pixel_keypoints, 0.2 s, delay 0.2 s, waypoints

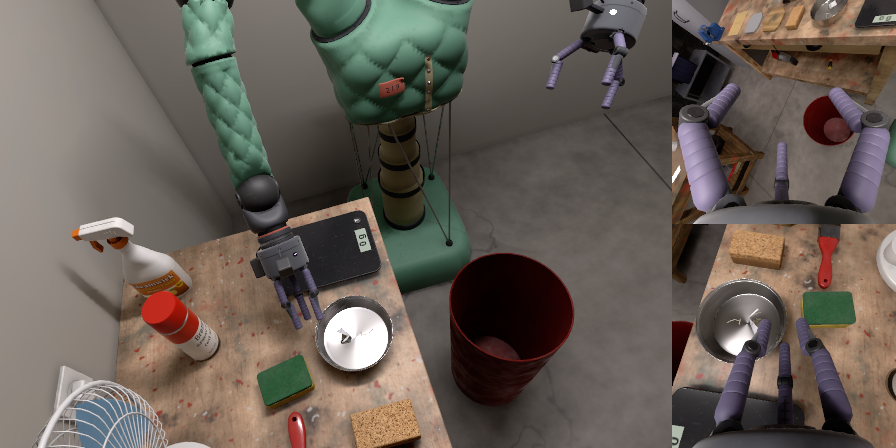R -54 171 827, 36 93 7, -72 33 -61, 34. L 415 -215 741, -34 94 5, -79 -32 52, 102. Camera 1728, -17 -56 -81

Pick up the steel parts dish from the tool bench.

R447553500482632500460652500 L774202500709296500788314500
